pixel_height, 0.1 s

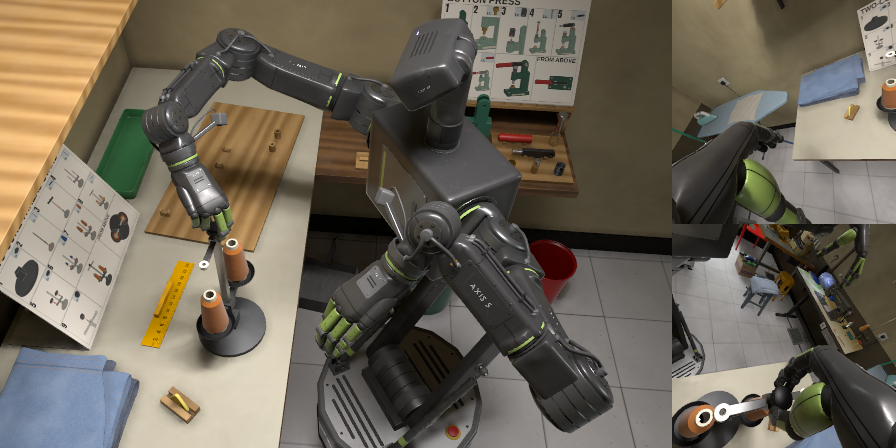R -217 950 819, -4 100 -4, 66 -1 -75, 22, tips 15 28 124, 24 64 125, 6 66 125, -10 43 56, -22 41 51. L 49 864 548, 0 100 1, 89 0 45, 96, tips 15 12 123, 21 -106 124, 4 -106 125, -13 -107 122, -28 -104 102. Base. Camera 1311, 2 75 66, 100 -2 0

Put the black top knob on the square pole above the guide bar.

R214227356500500500485t501511497i499495498m500495498r500499500l501499501 L355323447 B500500500
